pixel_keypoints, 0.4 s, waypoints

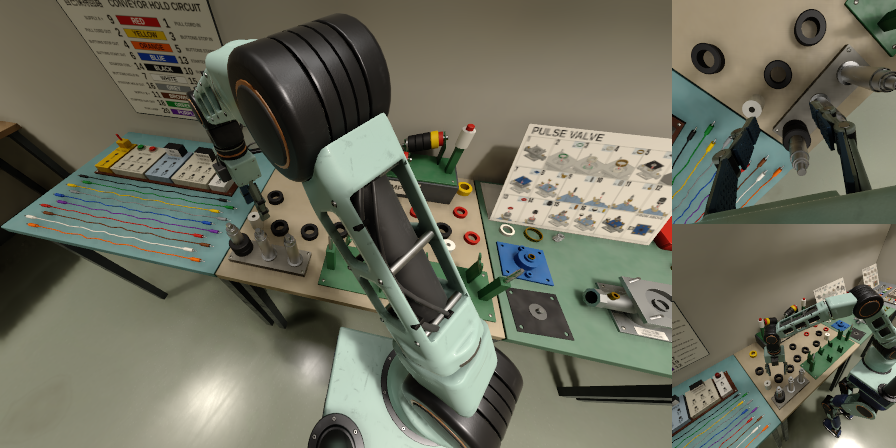R -229 -53 650, 0 60 80, 67 60 -44, 74. Base. Camera 657, 0 -59 -80

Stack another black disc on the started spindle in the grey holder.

R432454673433480645448504654 B500500500
